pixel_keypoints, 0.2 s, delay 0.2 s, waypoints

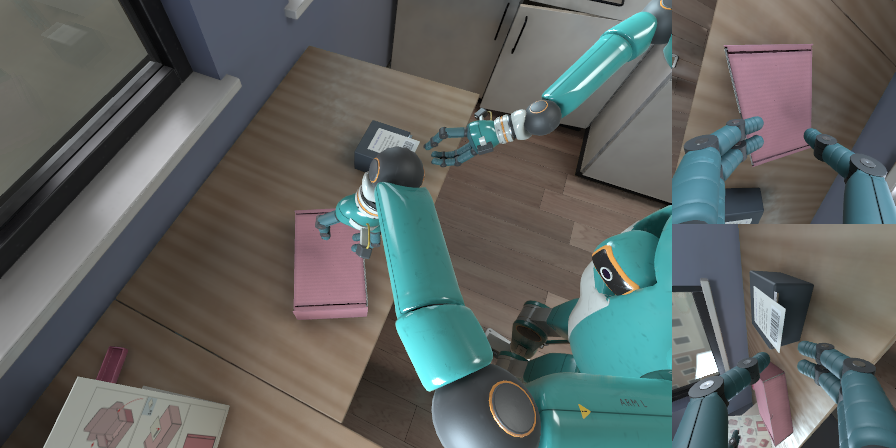R 240 -177 903, -82 20 53, 56 44 70, 30, tips 0 -24 145, 12 23 147, -12 22 146. L 12 27 705, -30 41 86, -95 -23 -23, 44, tips 0 31 145, 12 -30 147, -12 -30 147. Base. Camera 824, -4 -47 -88

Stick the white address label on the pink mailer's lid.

R647368501593381498601401503t500500500i500499499m500501500 L479496506444532499480541505t500500500i500499500m500499500 B500500500
